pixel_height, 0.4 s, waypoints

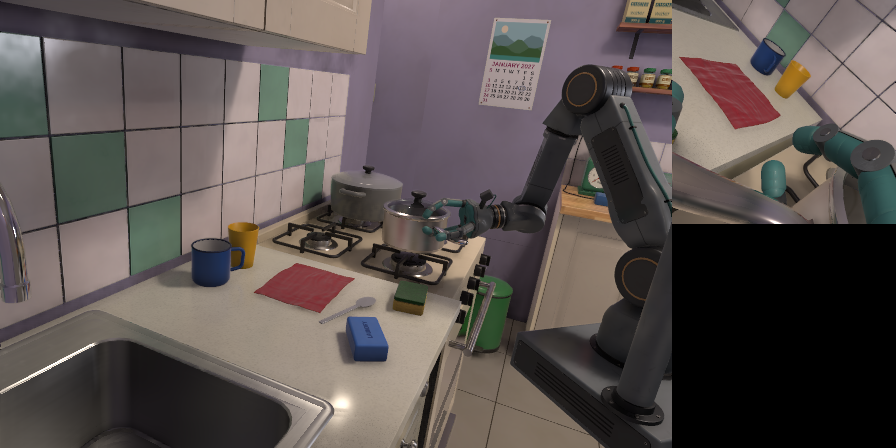R 255 305 1058, -98 14 -15, -16 -12 98, 62, tips 0 -81 147, 14 8 147, -20 2 147. Camera 456, 3 30 95, 100 -10 0

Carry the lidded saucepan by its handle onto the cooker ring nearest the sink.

R428222148504500501485t500499500i500500500m520501494
